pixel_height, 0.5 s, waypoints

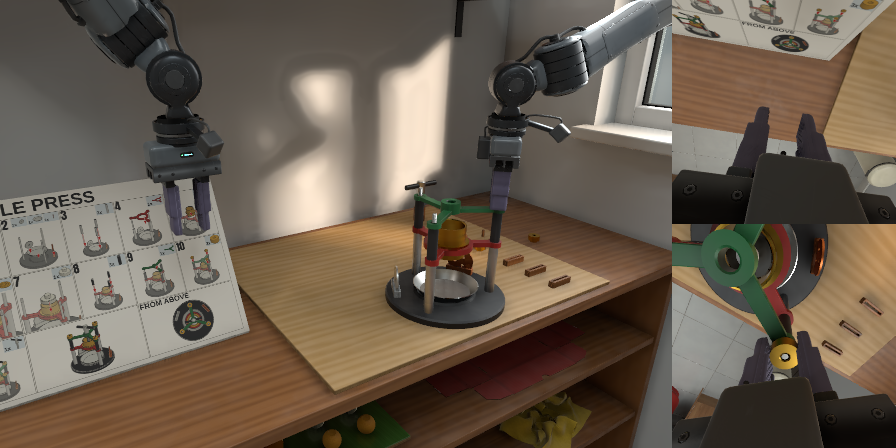R 295 296 891, 0 100 1, 26 0 96, 27. L -218 267 709, 0 100 0, 86 0 51, 30. Base. Camera 505, 0 36 93, 100 1 0

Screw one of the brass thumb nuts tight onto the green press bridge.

R499199210499567500473 L189222237 B500500500
